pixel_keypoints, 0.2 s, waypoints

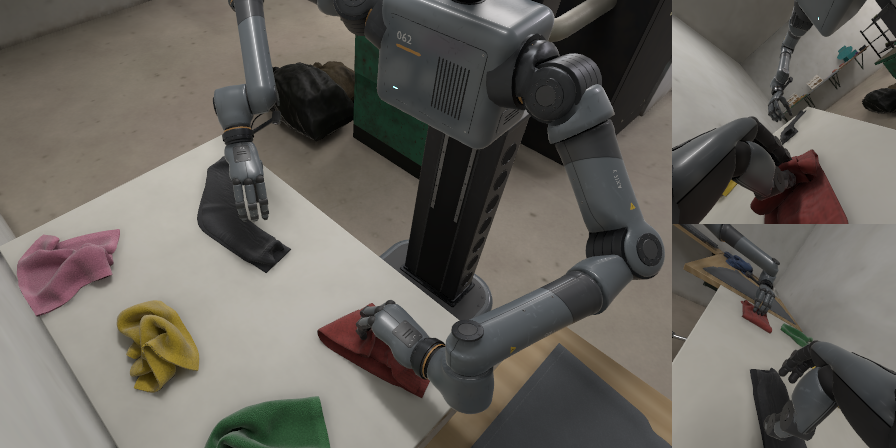R -168 -41 1051, 7 83 56, 21 54 -82, 57, tips 17 10 124, 27 83 125, 6 84 125, -16 84 121. L 74 189 892, -37 27 89, 58 82 -1, 4, tips 16 -35 124, 24 -56 126, 6 -55 126, -13 -49 121. Base. Camera 953, 0 -67 -74

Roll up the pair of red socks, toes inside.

R413395500421458497423483503t500500500i500500500m500500500r500501500 L574649502542661501537648501t502483495i499513495m500507497r500501499 B500500500
